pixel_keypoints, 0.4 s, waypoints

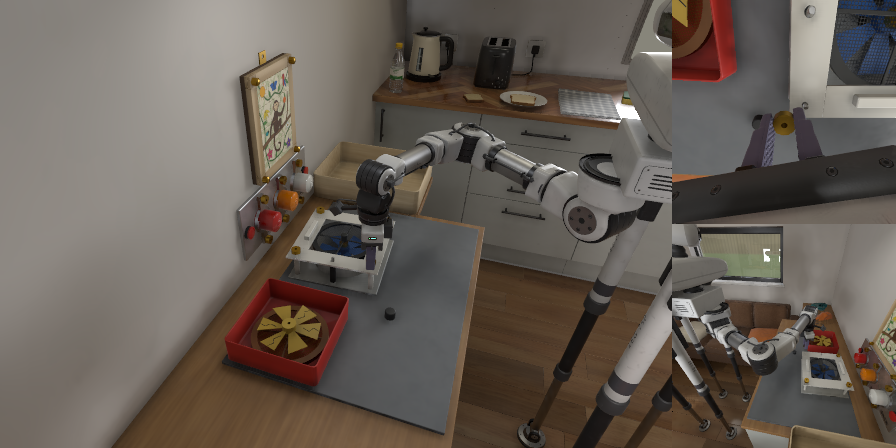R 82 87 1050, 0 82 57, 6 -57 82, 22. Base. Camera 798, 0 -82 -57

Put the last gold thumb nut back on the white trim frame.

R536484523536548531532541513 B500500500
